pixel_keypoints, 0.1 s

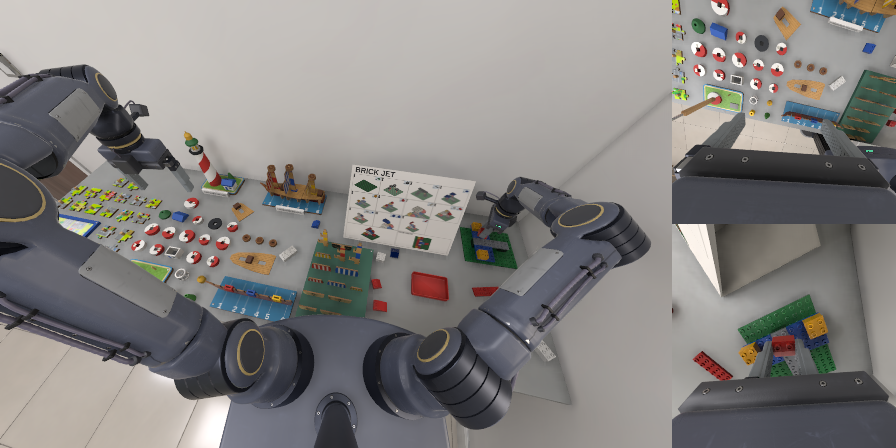R 559 27 844, 1 56 83, 51 -71 48, 31. L -428 -97 561, 0 57 82, 100 5 -3, 110. Base. Camera 806, 0 -56 -83

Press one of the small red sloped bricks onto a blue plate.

R669473519650506525650499508 L293379501355442501304439501 B500500500
